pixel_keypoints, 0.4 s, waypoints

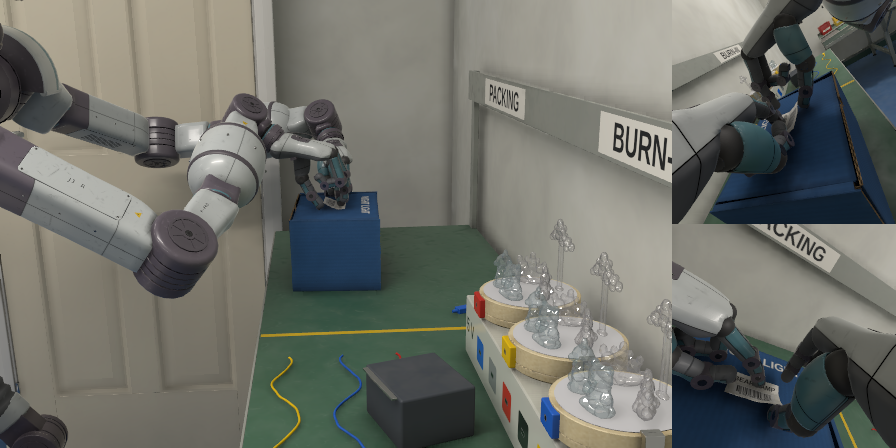R -11 -58 1643, 33 91 27, 92 -25 -30, 21, tips 22 29 153, 22 86 155, 9 54 92. L 7 -46 1761, 13 99 -5, -27 9 96, 0, tips 44 -96 117, 40 -138 149, 7 -50 81. Base. Camera 538, -2 -97 -25

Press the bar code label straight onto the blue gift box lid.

R475386500484466501505458499t496497500i500499500m500500500 L496401501501477501503475501t500500500i500503501m500500500 B500500500
